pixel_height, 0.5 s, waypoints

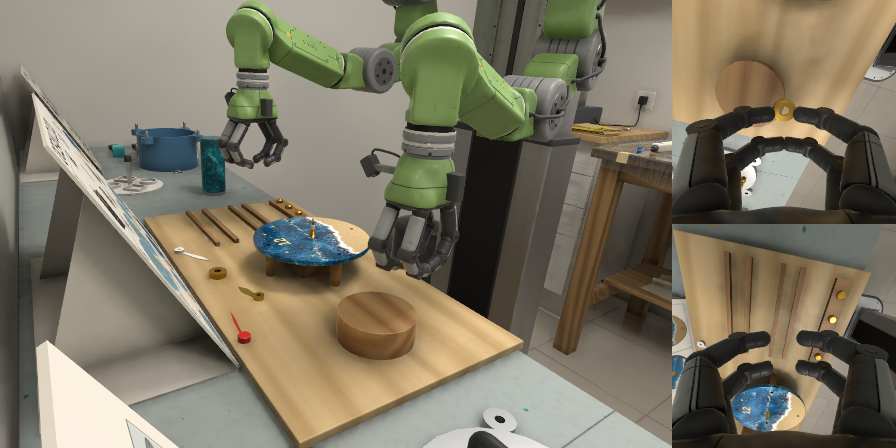R -152 213 881, 0 100 -1, 71 1 70, 25, tips 18 -21 131, 18 20 131, -18 20 131, -18 -20 130. L 112 248 515, 1 100 -1, 68 1 74, 17, tips 19 16 131, 18 -17 131, -18 -5 130, -18 7 130. Base. Camera 340, 2 35 94, 100 -6 0

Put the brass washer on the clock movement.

R252166127501500500500i500501500m500500500r500500501 L329226101501552500485t500496498i500505497m500504498r500496498 B500500500
